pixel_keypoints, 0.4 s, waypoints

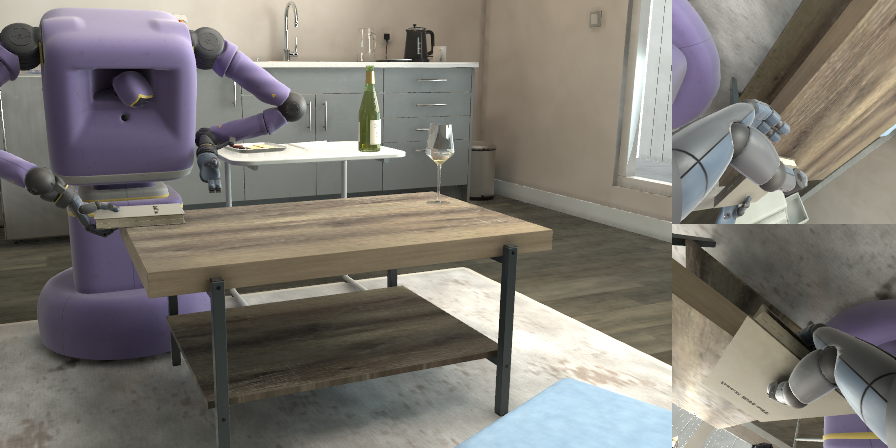R -583 -19 1828, 95 -5 29, -1 98 22, 26, tips 17 21 106, 26 63 107, 7 63 107. L -355 -145 2038, 21 15 -97, -1 -99 -16, 54, tips 17 -5 106, 26 -75 107, 7 -75 107. Camera 874, 0 -98 -22

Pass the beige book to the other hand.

R231491500279480501280495499t504534485i500474489m500485495 L377420500378408500379442500t500500500i500499500m500499500
